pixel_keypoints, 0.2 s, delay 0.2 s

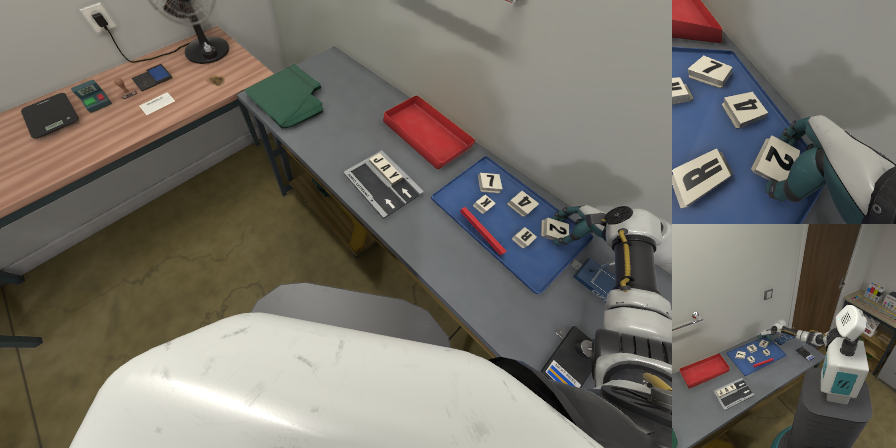R 643 16 726, -15 37 92, 39 -83 40, 61, tips 15 8 125, 24 83 126, 7 85 125, -10 40 66, -21 39 60. Base. Head 10 62. Camera 683, -1 -45 -89

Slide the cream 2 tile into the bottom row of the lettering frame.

R767481501720520506721495495t503538492i499481497m499480495r500500497l501500497
